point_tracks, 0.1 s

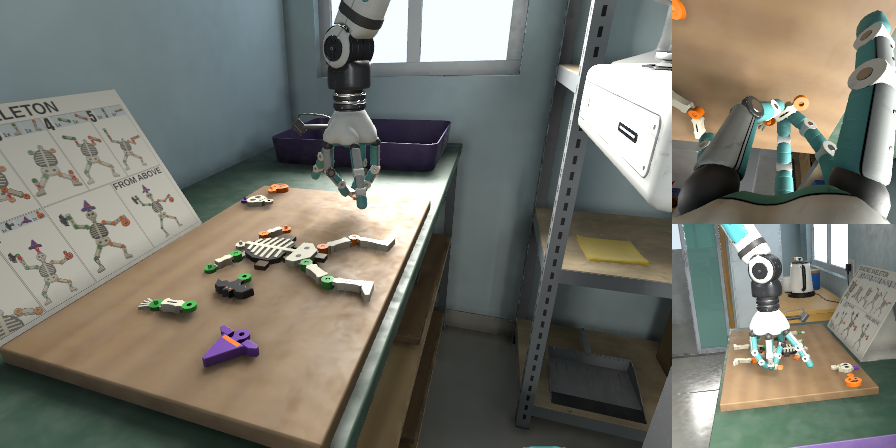R 31 -71 806, 4 92 39, 90 -20 38, 12, tips 0 -13 147, 102 -33 138, 8 12 148, -9 12 147, -103 -33 137. Base. Camera 325, -4 -92 -39
0: (349.1, 124.3, 0.759)
1: (343.4, 188.0, 0.800)
2: (357.8, 185.2, 0.812)
3: (0.000, -0.013, 0.147)
4: (0.102, -0.033, 0.138)
5: (0.008, 0.012, 0.148)
6: (-0.009, 0.012, 0.147)
7: (-0.103, -0.033, 0.137)
base: (0.000, 0.000, 0.000)

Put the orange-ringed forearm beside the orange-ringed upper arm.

0: (341.3, 124.5, 0.751)
1: (339.2, 188.6, 0.792)
2: (346.5, 186.1, 0.804)
3: (0.000, -0.008, 0.145)
5: (0.006, 0.008, 0.146)
6: (-0.007, 0.008, 0.146)
7: (-0.101, -0.033, 0.138)
